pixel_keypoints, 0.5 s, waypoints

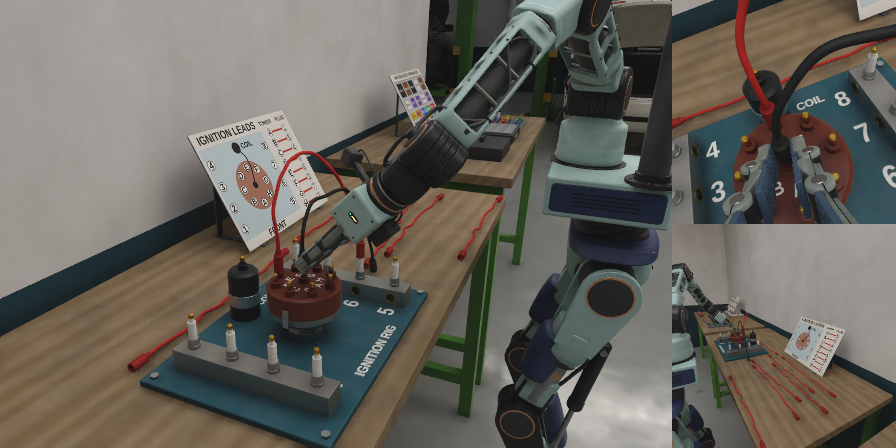R -41 57 853, -59 53 61, 54 -30 79, 15. Base. Camera 1328, 0 -93 -36

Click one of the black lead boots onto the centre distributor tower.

R520511510471570516478564503 B500500500
